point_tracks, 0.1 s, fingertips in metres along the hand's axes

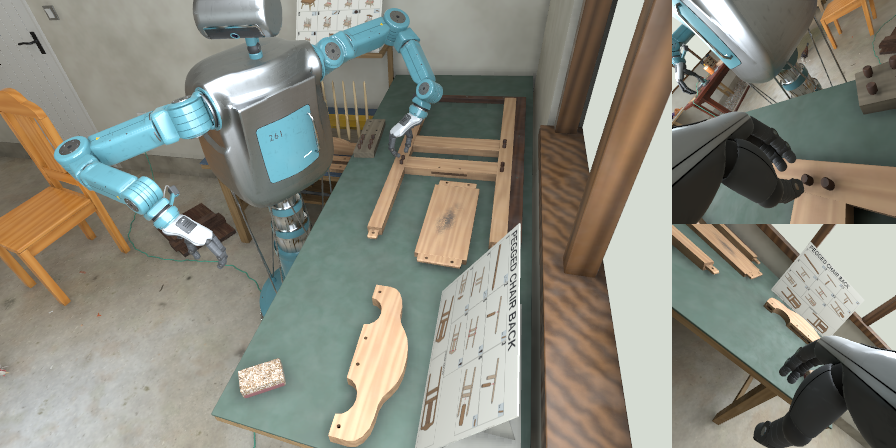R -323 87 1082, 13 75 65, 91 17 -37, 64, tips 15 7 124, 21 86 125, 5 86 125. L 231 -258 1501, 13 75 65, 90 -37 24, 20, tips 15 -29 124, 24 -65 125, 6 -65 126. Base. Camera 896, -13 -75 -65
0: (192.0, 222.2, 1.004)
1: (195.2, 254.0, 1.098)
2: (221.7, 260.8, 1.067)
3 thumb: (0.015, 0.007, 0.124)
4 index: (0.021, 0.086, 0.125)
5 middle: (0.005, 0.086, 0.125)
10: (399.2, 119.1, 1.423)
11: (405.3, 148.1, 1.505)
12: (395.5, 151.8, 1.496)
13 thumb: (0.015, -0.029, 0.124)
14 index: (0.024, -0.065, 0.125)
15 middle: (0.006, -0.065, 0.126)
base: (0.000, 0.000, 0.000)

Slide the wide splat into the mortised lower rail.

0: (192.0, 222.2, 1.004)
1: (195.3, 254.0, 1.098)
2: (221.8, 260.8, 1.067)
4 index: (0.021, 0.087, 0.125)
5 middle: (0.005, 0.087, 0.125)
10: (399.3, 117.9, 1.419)
11: (405.2, 147.0, 1.502)
12: (395.4, 150.6, 1.493)
14 index: (0.024, -0.064, 0.125)
